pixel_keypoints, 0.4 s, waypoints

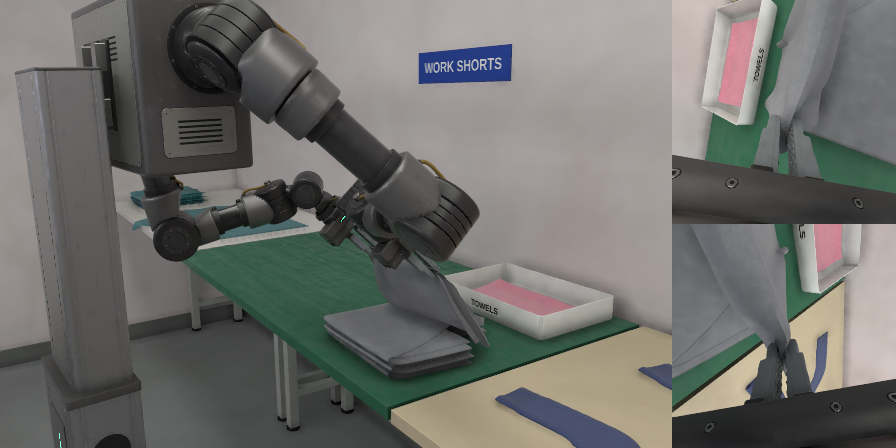R 194 94 1280, 70 65 30, 61 -76 21, 7. L 86 58 1462, 73 65 22, -62 76 -21, 10. Base. Camera 566, -3 -98 -21

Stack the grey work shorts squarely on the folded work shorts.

R508599475553647480558633478 L458561478499606482504593480 B500500500
